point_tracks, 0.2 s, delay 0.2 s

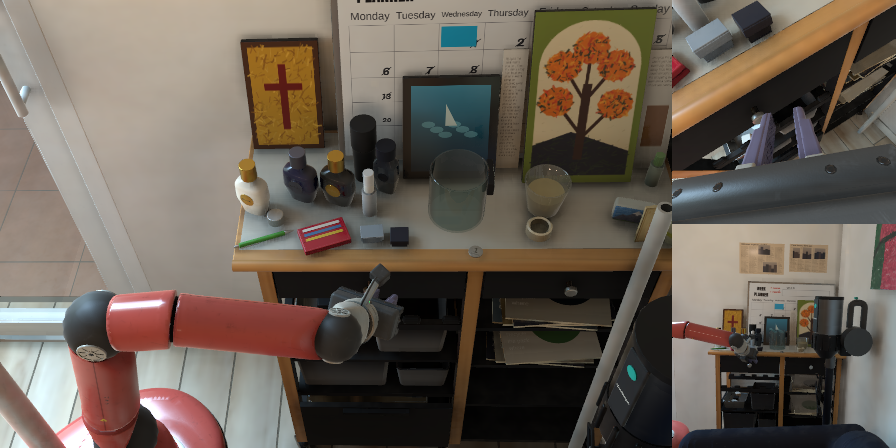R 81 128 1381, 36 -16 92, 91 29 -31, 23. Camera 1969, -6 -63 -77
0: (358.8, 316.1, 1.271)
1: (370.7, 293.7, 1.388)
2: (393.9, 301.5, 1.375)

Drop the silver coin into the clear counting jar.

0: (402.5, 289.3, 1.234)
1: (414.8, 263.3, 1.348)
2: (444.4, 275.5, 1.329)
